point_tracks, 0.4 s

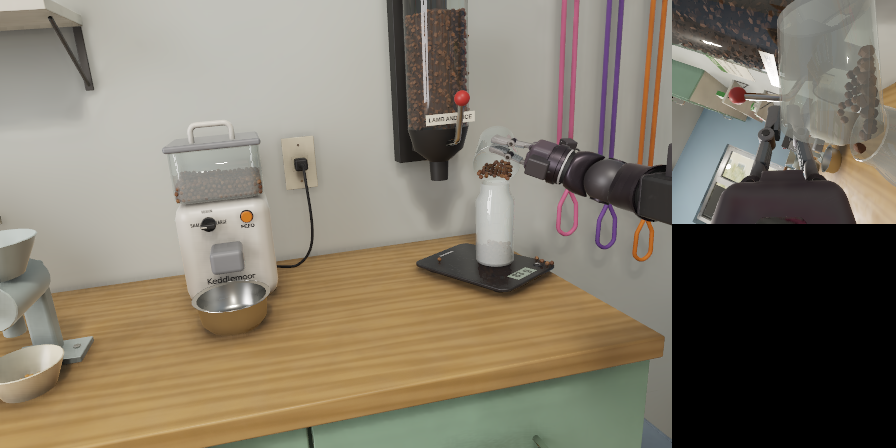R 297 -146 909, -78 -39 50, -2 80 60, 6. Camera 378, -8 -96 -27
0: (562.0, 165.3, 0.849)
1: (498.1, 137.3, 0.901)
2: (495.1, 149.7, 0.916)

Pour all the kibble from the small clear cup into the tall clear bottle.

0: (562.5, 164.6, 0.852)
1: (499.2, 137.2, 0.906)
2: (496.4, 147.1, 0.917)
